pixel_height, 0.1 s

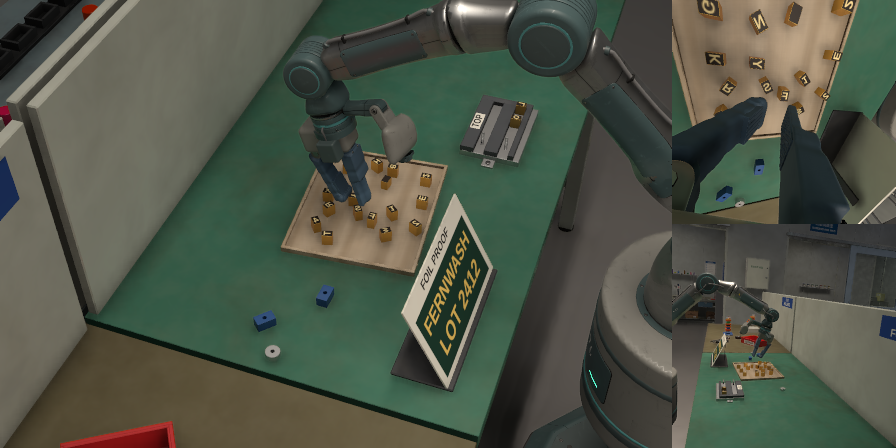R 12 1144 1227, 28 95 -14, 86 -31 -41, 22. Base. Camera 1225, -2 70 71, 100 3 0

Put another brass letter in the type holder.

R337213070500475502500 B500500500
